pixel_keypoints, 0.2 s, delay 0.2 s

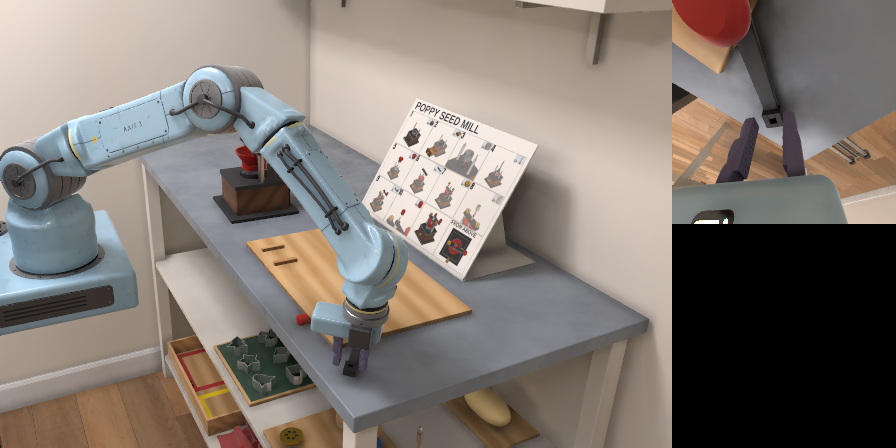R 36 213 1053, -8 86 50, 97 17 -15, 30. Camera 644, 2 -92 -40

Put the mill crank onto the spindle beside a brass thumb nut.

R529617506506705505537714505
